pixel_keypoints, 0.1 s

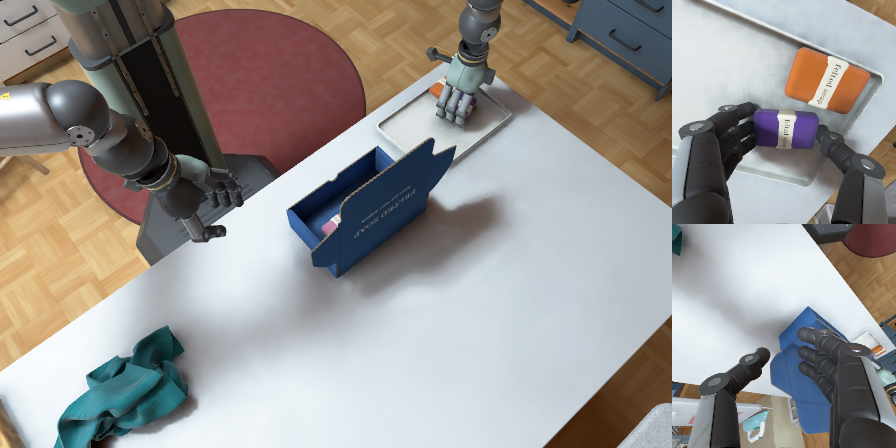R -185 -15 917, 37 36 86, 11 -93 35, 32, tips 0 -25 145, 23 24 146, 0 24 146, -23 24 147. L 278 -264 1266, 5 48 88, 57 -73 37, 67, tips 0 45 145, 23 -40 146, 0 -40 146, -23 -40 146. Base. Camera 1841, -4 -48 -88

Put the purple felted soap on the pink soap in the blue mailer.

R340437500382509499388461501t500500500i500499500m500501501r500500500 L635247475634292475618324479t500487499i500509499m500509499r500509499 B500500500
